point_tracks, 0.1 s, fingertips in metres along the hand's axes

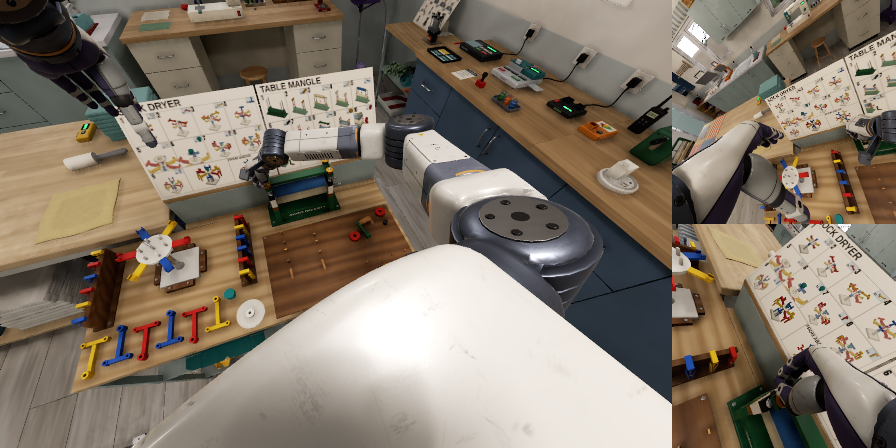R -248 -132 762, -1 54 84, -81 -50 31, 0, tips 21 52 118, 23 59 125, 6 57 124, -10 42 57, -22 42 52. L -317 -165 360, 0 54 84, 63 66 -42, 96, tips 15 12 123, 21 -106 124, 4 -106 125, -13 -107 122, -28 -104 102. Base. Head -39 57. Camera 782, 0 -54 -84
0: (251.4, 156.4, 0.661)
1: (264.2, 185.5, 0.759)
2: (260.0, 182.9, 0.766)
3 thumb: (0.021, 0.052, 0.118)
4 index: (0.023, 0.059, 0.125)
5 middle: (0.006, 0.057, 0.124)
6 ring: (-0.010, 0.042, 0.057)
7 little: (-0.022, 0.042, 0.052)
10: (61.0, 24.1, 0.259)
11: (147.7, 138.1, 0.336)
12: (129.2, 104.6, 0.385)
13 thumb: (0.015, 0.012, 0.123)
14 index: (0.021, -0.106, 0.124)
15 middle: (0.004, -0.106, 0.125)
16 ring: (-0.013, -0.107, 0.122)
17 little: (-0.028, -0.104, 0.102)
base: (0.000, 0.000, 0.000)
head: (-0.676, 0.999)

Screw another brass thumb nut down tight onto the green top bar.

0: (254.7, 156.1, 0.665)
1: (270.0, 186.8, 0.759)
2: (260.7, 180.9, 0.773)
3 thumb: (0.015, 0.025, 0.125)
4 index: (0.023, 0.069, 0.125)
5 middle: (0.007, 0.069, 0.125)
6 ring: (-0.010, 0.041, 0.063)
7 little: (-0.022, 0.040, 0.056)
10: (64.3, 23.3, 0.259)
11: (150.1, 137.6, 0.336)
12: (131.2, 104.0, 0.384)
head: (-0.678, 0.998)
